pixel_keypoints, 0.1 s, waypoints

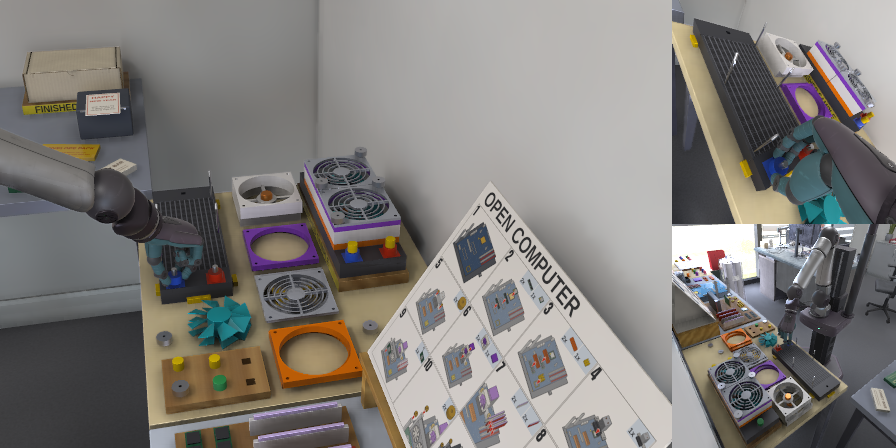R -271 83 1333, -3 84 54, 65 -39 65, 17, tips 14 30 124, 25 62 126, 6 62 126, -10 41 63, -21 39 57. Base. Camera 848, 2 -84 -54

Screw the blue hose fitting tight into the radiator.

R333481500332574506345568495t502511497i499493498m500493497r499500495l500500496 B499500500
